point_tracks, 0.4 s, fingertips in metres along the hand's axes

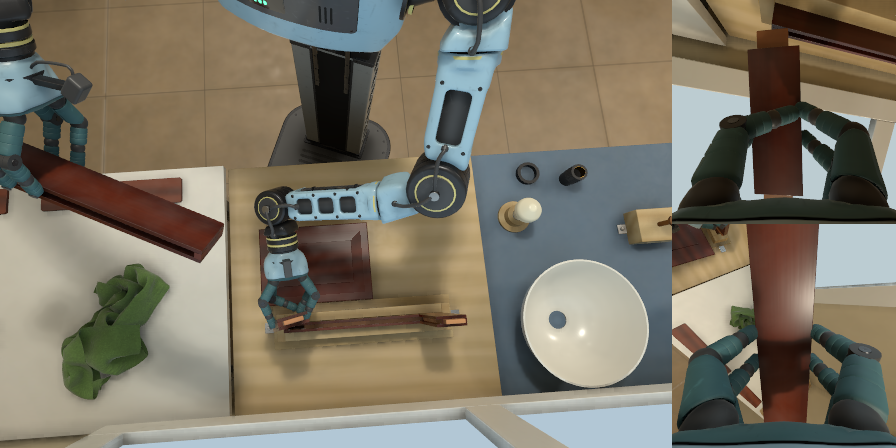R -347 -66 515, -11 79 60, -25 56 -79, 50, tips 19 -33 130, 19 33 131, -19 31 131, -19 -33 131. L -87 180 867, 11 97 20, 97 -15 19, 0, tips 19 18 127, 19 6 118, -19 -41 131, -19 23 130. Base. Camera 1854, 0 -18 -98
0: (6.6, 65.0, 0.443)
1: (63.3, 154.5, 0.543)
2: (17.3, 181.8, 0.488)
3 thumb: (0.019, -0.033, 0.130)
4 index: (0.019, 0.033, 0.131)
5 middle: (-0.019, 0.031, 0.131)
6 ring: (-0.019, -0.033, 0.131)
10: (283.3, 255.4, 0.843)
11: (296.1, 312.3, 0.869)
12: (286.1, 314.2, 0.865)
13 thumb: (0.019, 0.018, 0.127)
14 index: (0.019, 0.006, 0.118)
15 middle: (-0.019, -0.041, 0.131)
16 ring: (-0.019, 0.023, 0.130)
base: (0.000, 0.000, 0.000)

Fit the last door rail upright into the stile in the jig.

0: (6.3, 64.5, 0.443)
1: (58.8, 157.0, 0.536)
2: (22.5, 178.4, 0.493)
3 thumb: (0.019, -0.001, 0.119)
4 index: (0.019, -0.016, 0.105)
5 middle: (-0.019, -0.016, 0.108)
6 ring: (-0.019, 0.017, 0.105)
10: (286.6, 264.8, 0.858)
11: (295.8, 325.3, 0.858)
12: (285.6, 326.0, 0.857)
13 thumb: (0.019, 0.002, 0.120)
14 index: (0.019, 0.008, 0.117)
15 middle: (-0.019, 0.016, 0.106)
16 ring: (-0.019, -0.014, 0.109)
